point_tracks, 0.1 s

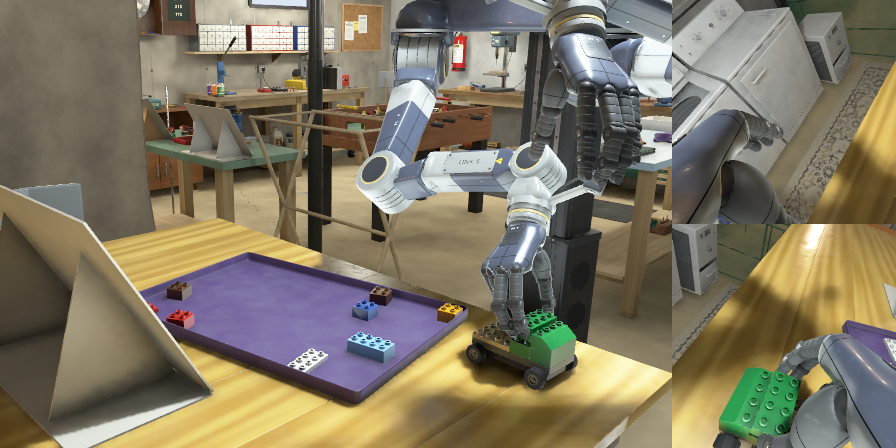R 276 135 926, 21 98 0, -75 16 -64, 58, tips 14 10 124, 24 83 125, 6 83 125, -10 42 56, -22 42 51. L 246 -70 719, -17 95 25, -19 -28 94, 96, tips 15 12 123, 21 -106 124, 4 -106 125, -13 -107 122, -28 -104 102. Base. Camera 1426, 1 -96 -27
0: (514.2, 235.6, 0.926)
1: (547.5, 312.5, 0.951)
2: (515.9, 326.7, 0.901)
3: (0.014, 0.010, 0.124)
4: (0.024, 0.083, 0.125)
5: (0.006, 0.083, 0.125)
6: (-0.010, 0.042, 0.056)
7: (-0.022, 0.042, 0.051)
10: (590.2, 46.0, 0.690)
11: (535.7, 149.5, 0.774)
12: (590.7, 169.3, 0.665)
13: (0.015, 0.012, 0.123)
14: (0.021, -0.106, 0.124)
15: (0.004, -0.106, 0.125)
16: (-0.013, -0.107, 0.122)
17: (-0.028, -0.104, 0.102)
base: (0.000, 0.000, 0.000)

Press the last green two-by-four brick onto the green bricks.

0: (514.1, 237.4, 0.927)
1: (544.7, 315.5, 0.947)
2: (519.0, 327.1, 0.906)
3: (0.016, 0.032, 0.121)
4: (0.023, 0.071, 0.124)
5: (0.006, 0.072, 0.123)
6: (-0.010, 0.043, 0.056)
7: (-0.021, 0.042, 0.050)
10: (589.6, 45.9, 0.690)
11: (535.3, 149.4, 0.774)
12: (590.1, 169.0, 0.665)
